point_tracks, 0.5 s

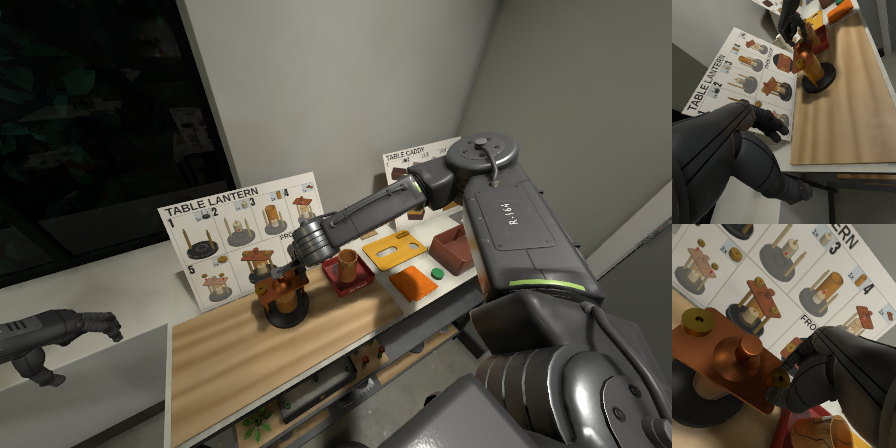R -91 120 568, 1 78 63, -48 -55 68, 10, tips 13 24 104, 12 57 105, 6 38 53, -8 35 48, -18 35 43. L -393 207 353, 0 77 64, -49 56 -67, 60, tips 13 -3 105, 20 -76 105, 5 -76 105, -9 -34 55, -18 -33 50. Base. Camera 592, 0 -77 -64
0: (293.2, 235.3, 0.493)
1: (301.2, 274.7, 0.558)
2: (296.8, 266.3, 0.578)
3: (0.013, 0.024, 0.104)
4: (0.012, 0.057, 0.105)
5: (0.006, 0.038, 0.053)
6: (-0.008, 0.035, 0.048)
7: (-0.018, 0.035, 0.043)
10: (16.5, 316.1, 0.277)
11: (52.0, 380.6, 0.327)
12: (115.1, 331.9, 0.380)
13: (0.013, -0.003, 0.105)
14: (0.020, -0.076, 0.105)
15: (0.005, -0.076, 0.105)
16: (-0.009, -0.034, 0.055)
17: (-0.018, -0.033, 0.050)
base: (0.000, 0.000, 0.000)

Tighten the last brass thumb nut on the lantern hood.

0: (292.9, 235.2, 0.491)
1: (295.6, 272.4, 0.562)
2: (301.4, 267.5, 0.574)
3: (0.014, 0.036, 0.101)
4: (0.014, 0.043, 0.101)
6: (-0.009, 0.036, 0.047)
7: (-0.018, 0.036, 0.043)
10: (15.9, 316.1, 0.277)
11: (51.3, 380.8, 0.326)
12: (114.8, 331.9, 0.380)
16: (-0.009, -0.034, 0.054)
